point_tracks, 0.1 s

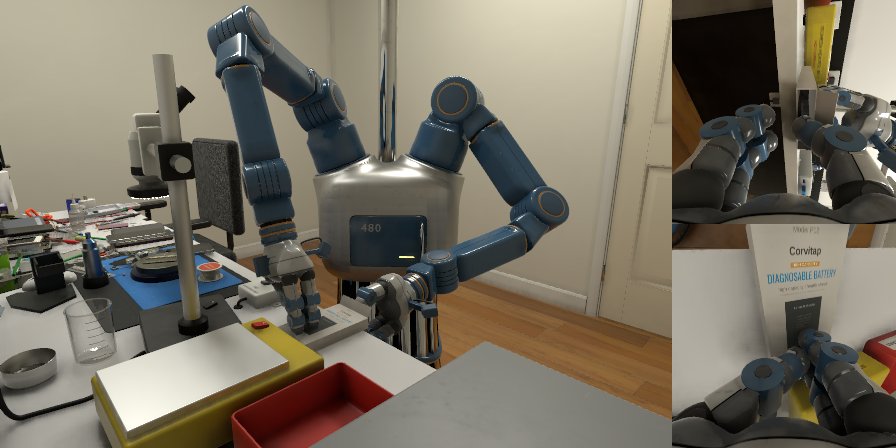R -63 143 697, 23 97 -8, 49 -18 -85, 0, tips 0 11 106, 12 24 124, -16 25 124. L 45 169 757, -76 34 -56, -15 -92 -35, 14, tips 0 19 116, 15 -17 117, -15 -17 117. Camera 1096, -2 -97 -25
0: (278.9, 239.2, 0.706)
1: (292.9, 312.3, 0.706)
2: (298.0, 312.2, 0.689)
3: (0.000, 0.011, 0.106)
4: (0.012, 0.024, 0.124)
5: (-0.016, 0.025, 0.124)
10: (406.9, 291.3, 0.824)
11: (359.6, 312.5, 0.751)
12: (362.2, 328.9, 0.763)
13: (0.000, 0.019, 0.116)
14: (0.015, -0.017, 0.117)
15: (-0.015, -0.017, 0.117)

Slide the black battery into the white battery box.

0: (279.1, 240.3, 0.706)
1: (292.8, 313.4, 0.706)
2: (298.0, 313.4, 0.689)
3: (0.000, 0.012, 0.106)
4: (0.012, 0.020, 0.123)
5: (-0.016, 0.024, 0.124)
10: (406.3, 291.7, 0.823)
11: (358.9, 313.3, 0.749)
12: (361.5, 329.5, 0.761)
13: (0.000, 0.018, 0.116)
14: (0.015, -0.018, 0.117)
